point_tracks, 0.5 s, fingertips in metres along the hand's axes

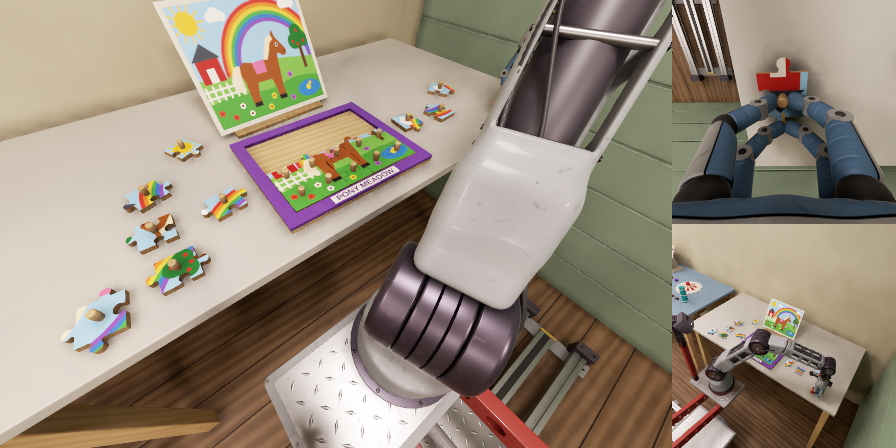R 459 -333 626, 0 61 79, -61 -63 48, 8, tips 18 -13 147, 18 11 147, -18 7 146, -18 -5 146. Base. Camera 328, 0 -61 -79
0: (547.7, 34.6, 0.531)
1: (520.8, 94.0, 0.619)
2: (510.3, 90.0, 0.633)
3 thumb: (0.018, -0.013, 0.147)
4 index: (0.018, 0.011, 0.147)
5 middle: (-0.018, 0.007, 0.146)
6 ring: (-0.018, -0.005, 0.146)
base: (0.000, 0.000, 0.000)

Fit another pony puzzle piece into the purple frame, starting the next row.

0: (537.2, 4.0, 0.471)
1: (508.0, 73.9, 0.562)
2: (499.1, 71.4, 0.570)
3 thumb: (0.018, -0.008, 0.145)
4 index: (0.018, 0.004, 0.145)
5 middle: (-0.018, 0.003, 0.144)
6 ring: (-0.018, 0.000, 0.144)
